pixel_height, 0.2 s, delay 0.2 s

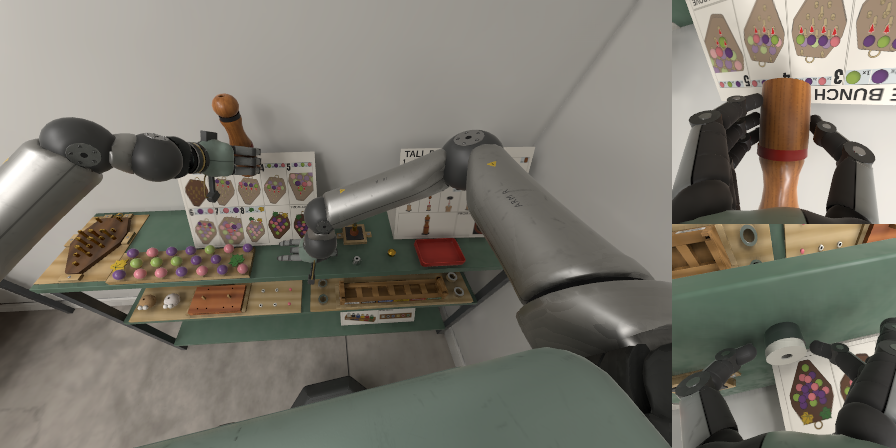R -75 618 405, -17 88 44, -98 -17 -4, 58, tips 0 -40 134, 23 101 130, 0 36 136, -23 100 131. L -241 333 514, 25 53 81, -96 0 29, 52, tips 0 36 145, 23 -31 146, 0 -33 146, -23 -30 146. Base. Camera 635, 0 76 65, 100 0 0

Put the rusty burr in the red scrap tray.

R329244055500500497484t500509495i500502499m500492495r500502498 L243157303500500500485t500471493i500515497m500516497r500513497 B500500500
